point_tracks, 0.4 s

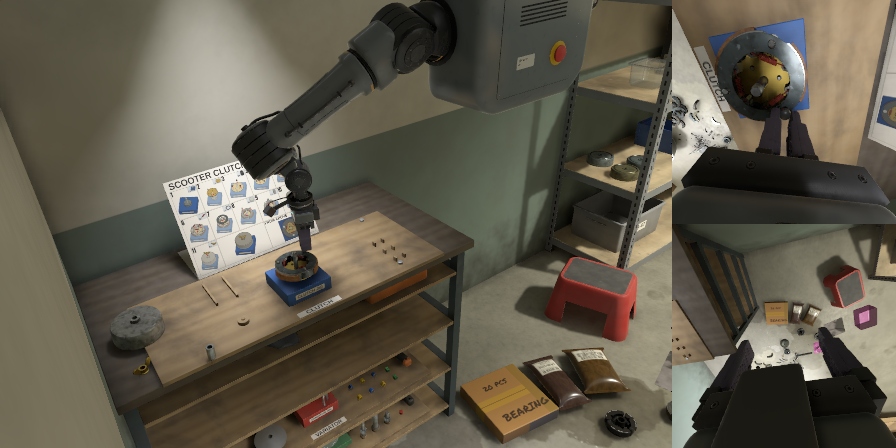R 533 -484 1787, 7 86 50, 84 -32 44, 94. L -85 56 1460, 7 86 51, -23 -48 85, 14. Base. Camera 899, -7 -86 -50
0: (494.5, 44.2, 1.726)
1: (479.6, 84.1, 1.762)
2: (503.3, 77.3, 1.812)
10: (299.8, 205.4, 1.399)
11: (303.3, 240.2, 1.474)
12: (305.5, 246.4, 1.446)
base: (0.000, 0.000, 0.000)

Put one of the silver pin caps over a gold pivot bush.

0: (494.6, 44.3, 1.726)
1: (479.6, 84.2, 1.761)
2: (503.3, 77.3, 1.812)
10: (300.2, 207.9, 1.403)
11: (304.1, 243.7, 1.473)
12: (305.4, 247.5, 1.455)
